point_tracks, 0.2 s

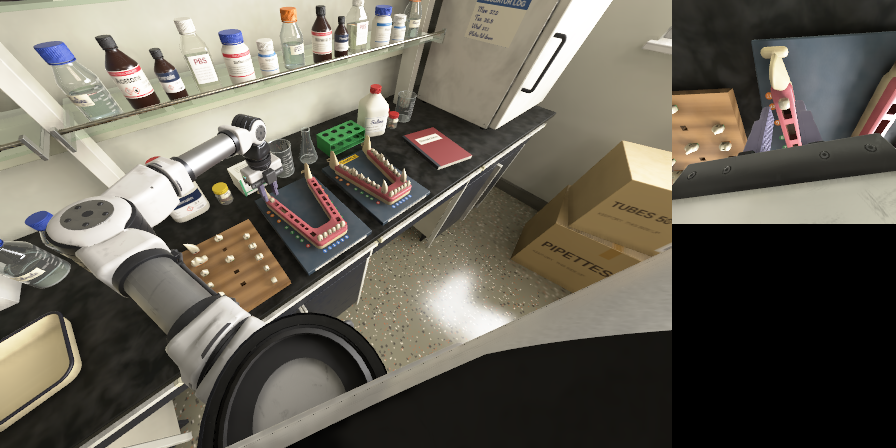R -216 -97 735, 0 61 79, 68 -58 45, 30. Base. Camera 611, 0 -61 -79
0: (259.3, 163.2, 0.641)
1: (262.9, 197.4, 0.724)
2: (275.2, 189.4, 0.747)
base: (0.000, 0.000, 0.000)

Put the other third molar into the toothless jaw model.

0: (258.2, 165.0, 0.622)
1: (262.5, 200.0, 0.705)
2: (274.2, 191.1, 0.730)
